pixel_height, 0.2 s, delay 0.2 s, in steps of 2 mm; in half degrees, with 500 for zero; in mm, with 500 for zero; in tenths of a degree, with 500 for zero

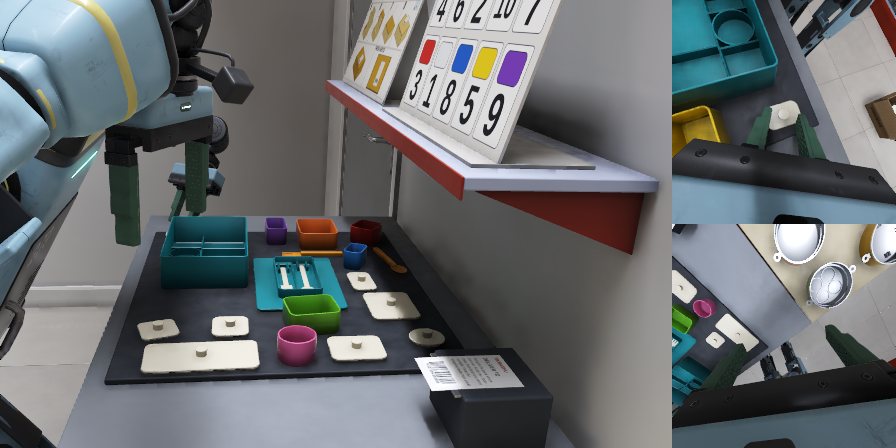R -157 190 605, -1 100 0, -30 -1 -95, 110. L -314 433 1350, -23 81 -54, -92 0 40, 34. Base. Camera 1330, 2 30 95, 100 -5 0

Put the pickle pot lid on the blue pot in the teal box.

R164214570 L179224443500500500500 B500500500
